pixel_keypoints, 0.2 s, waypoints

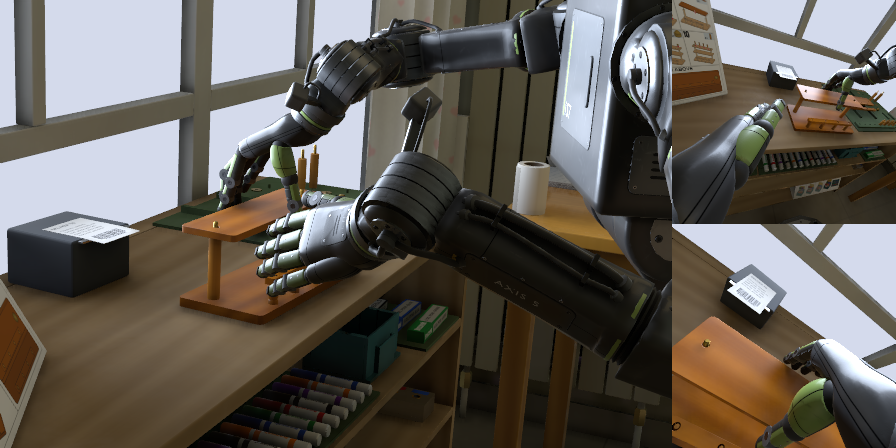R -100 -19 1451, -8 97 23, -90 -17 41, 95, tips 14 -8 124, 21 102 125, 4 102 125, -13 101 122, -27 100 105. L 31 34 1089, 32 38 87, 92 8 -38, 30, tips 56 -104 74, 27 -144 97, 4 -154 102, -18 -145 97, -40 -123 85. Base. Camera 469, 6 -96 -26

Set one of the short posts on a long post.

R431344500464488499386465500t501501500i500504499m500501500r500501500l500501499 L491480500551553501509546499t500500501i500500500r500500500l500500499 B500500500
